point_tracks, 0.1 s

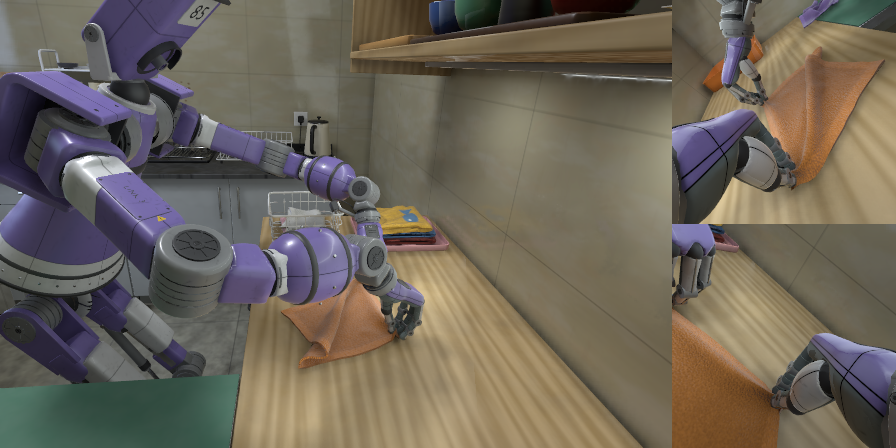R 124 214 808, -5 91 40, 92 -12 38, 0, tips 18 40 125, 22 52 126, 8 52 126, -13 47 121. L 75 136 991, -4 92 39, -22 -38 90, 0, tips 15 -38 126, 22 -53 127, 7 -51 126, -13 -47 122. Base. Camera 528, 4 -92 -38
0: (401.7, 276.3, 0.760)
1: (390.7, 326.9, 0.804)
2: (399.0, 324.9, 0.812)
3: (0.018, 0.040, 0.125)
4: (0.022, 0.052, 0.126)
5: (0.008, 0.052, 0.126)
6: (-0.013, 0.047, 0.121)
10: (367.7, 233.5, 0.945)
11: (363.3, 274.4, 1.000)
12: (365.6, 278.4, 0.982)
13: (0.015, -0.038, 0.126)
14: (0.022, -0.053, 0.127)
15: (0.007, -0.051, 0.126)
16: (-0.013, -0.047, 0.122)
base: (0.000, 0.000, 0.000)

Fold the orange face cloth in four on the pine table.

0: (401.2, 271.1, 0.754)
1: (390.2, 322.4, 0.799)
2: (398.5, 320.4, 0.806)
3: (0.021, 0.083, 0.100)
4: (0.018, 0.026, 0.112)
5: (0.005, 0.038, 0.118)
10: (368.1, 228.9, 0.940)
11: (363.6, 270.2, 0.995)
12: (365.9, 274.1, 0.978)
13: (0.022, -0.084, 0.099)
14: (0.018, -0.023, 0.111)
15: (0.005, -0.038, 0.118)
